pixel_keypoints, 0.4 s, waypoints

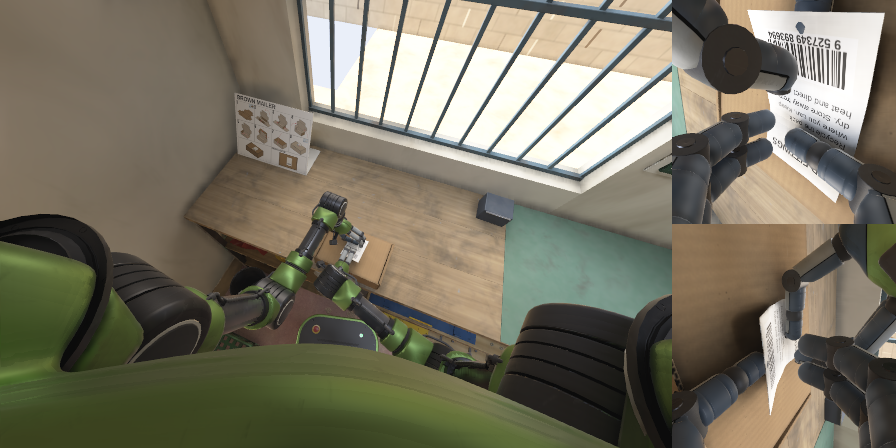R 51 118 847, 36 -45 82, 20 -82 -54, 21, tips 0 -20 145, 12 18 146, -12 17 146. L 87 75 892, 64 59 50, -66 8 75, 7, tips 0 9 143, 12 -15 147, -12 -15 146. Base. Camera 925, 0 -47 -88

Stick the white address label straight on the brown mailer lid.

R502573497511551501515535494t500495501i500501501m500502500 L502502509516528518525528497t500526507i500500500m500500500 B500500500
